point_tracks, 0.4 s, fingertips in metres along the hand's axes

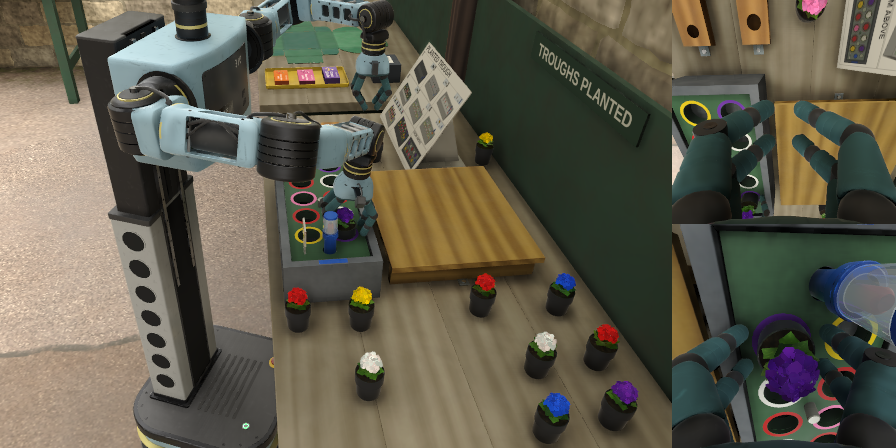R 21 2 1264, -16 81 56, -98 -5 -20, 62, tips 19 -39 131, 19 39 131, -19 39 131, -19 -39 131. L 89 -320 1491, -2 81 58, 100 -4 9, 16, tips 18 16 131, 19 -16 131, -19 -16 131, -19 16 131. Base. Camera 862, 2 -81 -59
0: (354.1, 177.7, 1.196)
1: (362.3, 224.8, 1.272)
2: (326.4, 222.8, 1.256)
3 thumb: (0.019, -0.039, 0.131)
4 index: (0.019, 0.039, 0.131)
5 middle: (-0.019, 0.039, 0.131)
6 ring: (-0.019, -0.039, 0.131)
10: (371.9, 56.3, 1.421)
11: (375.8, 101.1, 1.493)
12: (362.2, 101.3, 1.490)
13 thumb: (0.018, 0.016, 0.131)
14 index: (0.019, -0.016, 0.131)
15 middle: (-0.019, -0.016, 0.131)
16 ring: (-0.019, 0.016, 0.131)
base: (0.000, 0.000, 0.000)

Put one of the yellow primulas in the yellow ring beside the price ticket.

0: (354.5, 166.2, 1.180)
1: (362.9, 214.6, 1.256)
2: (326.4, 212.5, 1.240)
3 thumb: (0.019, -0.040, 0.131)
6 ring: (-0.019, -0.040, 0.131)
10: (371.9, 56.4, 1.421)
11: (375.9, 101.1, 1.493)
12: (362.2, 101.4, 1.490)
14 index: (0.019, -0.016, 0.132)
16 ring: (-0.019, 0.017, 0.131)
